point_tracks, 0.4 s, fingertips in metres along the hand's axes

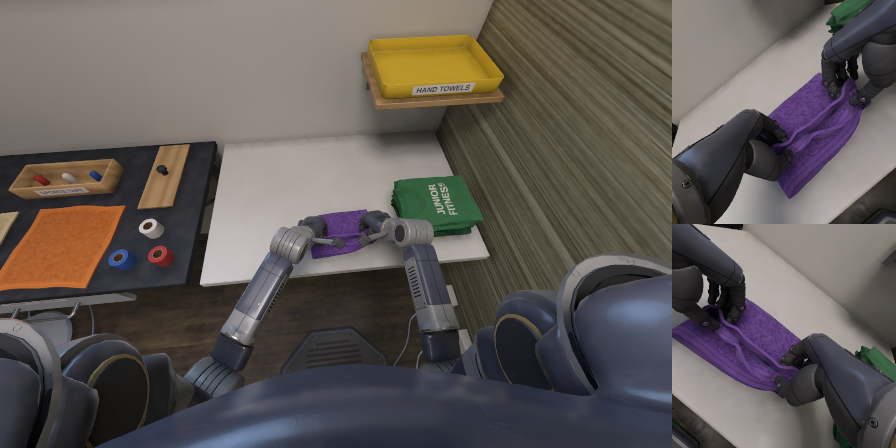R 94 39 766, -15 52 84, -30 -83 46, 7, tips 16 39 121, 20 60 124, 4 62 124, -13 61 122, -28 63 110. L -42 52 758, 15 50 85, -11 87 -49, 5, tips 17 -42 120, 21 -62 124, 4 -62 124, -12 -60 121, -27 -62 109. Base. Head -6 60. Camera 1511, 0 -50 -87
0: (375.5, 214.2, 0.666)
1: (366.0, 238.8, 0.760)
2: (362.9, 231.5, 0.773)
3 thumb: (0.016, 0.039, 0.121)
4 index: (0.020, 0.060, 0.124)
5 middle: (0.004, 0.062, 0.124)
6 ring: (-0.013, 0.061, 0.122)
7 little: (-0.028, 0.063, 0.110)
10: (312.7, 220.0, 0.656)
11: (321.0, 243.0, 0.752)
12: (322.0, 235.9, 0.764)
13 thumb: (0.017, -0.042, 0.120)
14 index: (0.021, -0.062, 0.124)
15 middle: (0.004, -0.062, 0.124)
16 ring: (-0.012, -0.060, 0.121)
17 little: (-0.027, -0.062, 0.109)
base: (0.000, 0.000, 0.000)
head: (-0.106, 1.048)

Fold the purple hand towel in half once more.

0: (375.3, 214.2, 0.667)
1: (366.0, 238.8, 0.761)
2: (362.7, 231.0, 0.775)
3 thumb: (0.015, 0.034, 0.123)
4 index: (0.021, 0.058, 0.125)
5 middle: (0.004, 0.060, 0.124)
6 ring: (-0.013, 0.056, 0.121)
7 little: (-0.028, 0.059, 0.110)
10: (312.8, 219.8, 0.657)
11: (321.0, 243.3, 0.753)
12: (322.3, 234.7, 0.767)
13 thumb: (0.016, -0.035, 0.124)
14 index: (0.021, -0.059, 0.124)
15 middle: (0.004, -0.060, 0.124)
16 ring: (-0.012, -0.057, 0.121)
17 little: (-0.027, -0.060, 0.109)
